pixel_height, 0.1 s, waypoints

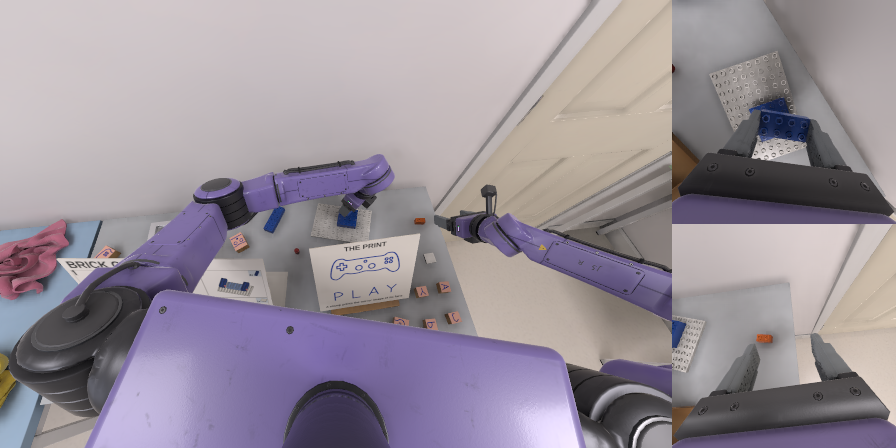R 342 622 323, -12 79 61, 98 0 19, 72. L 45 646 384, -22 96 18, 62 -1 79, 62. Base. Head 8 64. Camera 728, 0 90 44, 100 0 0

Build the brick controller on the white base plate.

R450217105 L345204082500485501490 B500500500
